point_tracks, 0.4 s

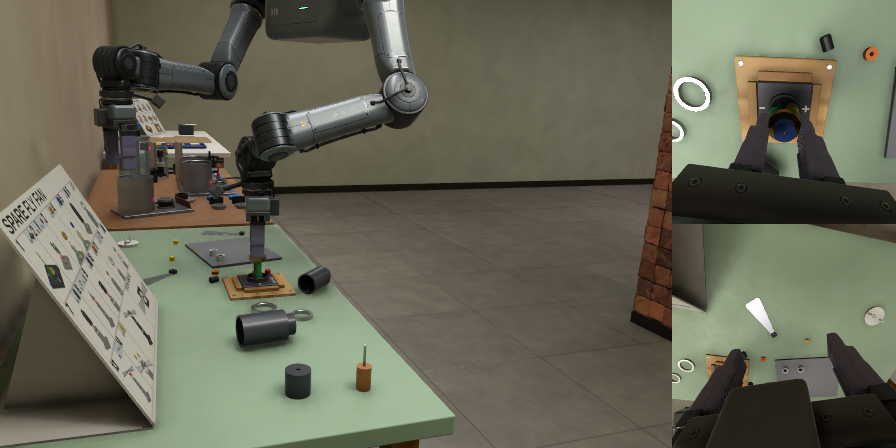R -471 -136 1283, -3 97 23, -61 -20 76, 94. L -170 55 1269, -3 97 24, -17 -24 96, 33. Base. Camera 438, 3 -97 -23
0: (116.3, 104.7, 1.256)
1: (128.3, 164.0, 1.240)
2: (110.8, 157.7, 1.327)
10: (256.3, 193.9, 1.241)
11: (255.6, 245.1, 1.295)
12: (256.6, 252.1, 1.244)
base: (0.000, 0.000, 0.000)

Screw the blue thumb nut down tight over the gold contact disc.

0: (116.4, 104.9, 1.256)
1: (128.4, 164.1, 1.240)
2: (111.0, 157.9, 1.327)
10: (256.3, 193.7, 1.241)
11: (246.5, 246.3, 1.282)
12: (266.1, 250.5, 1.256)
